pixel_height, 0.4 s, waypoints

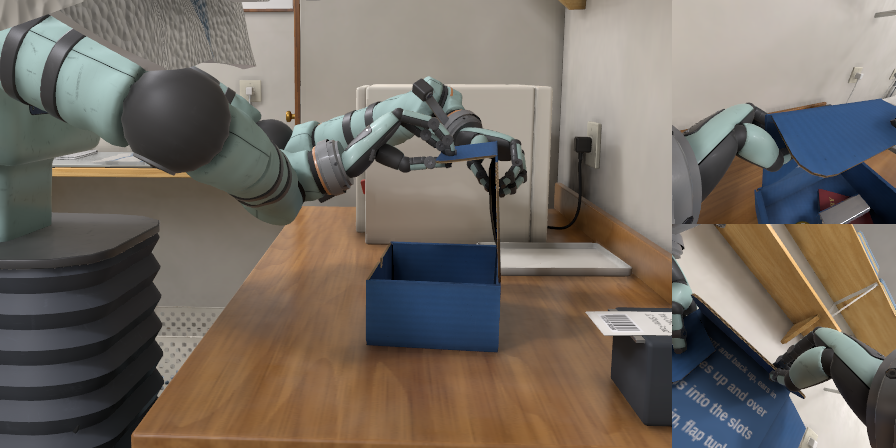R 125 88 983, 95 30 -13, 29 -96 -4, 0, tips 13 31 104, 18 42 105, 4 44 105. L 203 136 1080, -15 61 -78, -97 7 25, 2, tips 13 -32 102, 17 -47 102, 4 -46 105. Base. Camera 298, 0 17 99, 100 0 0

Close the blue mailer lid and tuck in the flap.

R448160202500500504500t500498500i501502500m500502500 L496185160500500500498t502475488i500514494m501521489 B500500500
